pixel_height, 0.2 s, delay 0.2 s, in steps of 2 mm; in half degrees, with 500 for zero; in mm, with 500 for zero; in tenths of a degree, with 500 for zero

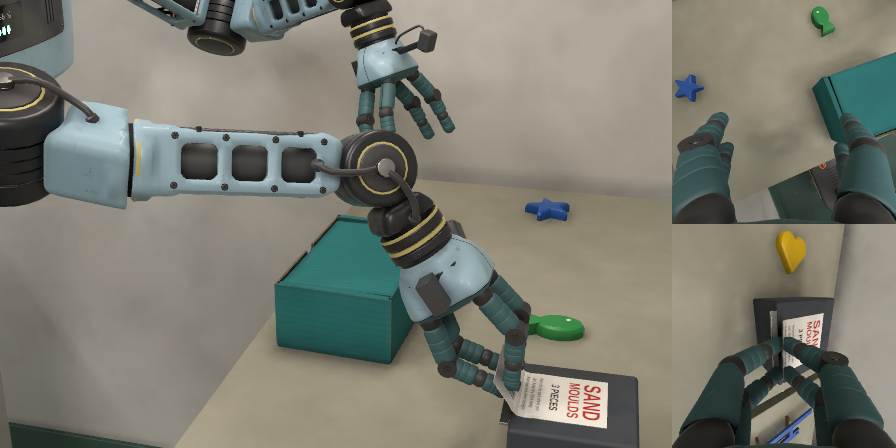R 150 467 785, 55 82 -15, 79 -57 -21, 0, tips 19 -6 131, 19 5 131, -19 4 131, -19 -7 131. L 96 406 1285, 32 91 -27, -63 0 -77, 112, tips 19 66 131, 19 -66 131, -19 -66 131, -19 66 131. Base. Camera 1346, 0 38 92, 100 1 0

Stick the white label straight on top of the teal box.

R513320465t500512494i500480489m500480489r500518490 L408137471t500500500i500500500m500500500r500500500
